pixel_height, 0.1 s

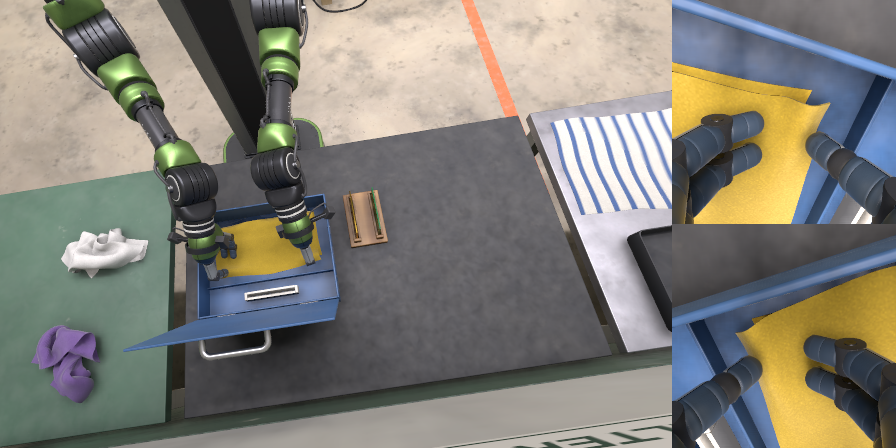R -320 802 211, 2 99 -13, 8 13 99, 27, tips 0 -23 145, 12 21 146, -12 21 147. L -129 802 240, 2 99 -13, 34 -13 -93, 27, tips 0 23 146, 12 -21 146, -12 -21 146. Base. Camera 835, -7 93 35, 100 7 0

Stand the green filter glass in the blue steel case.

R224261038500500500499t500501500i500500500m500500500 L305248038500500500499t500499500i500499500m500500500
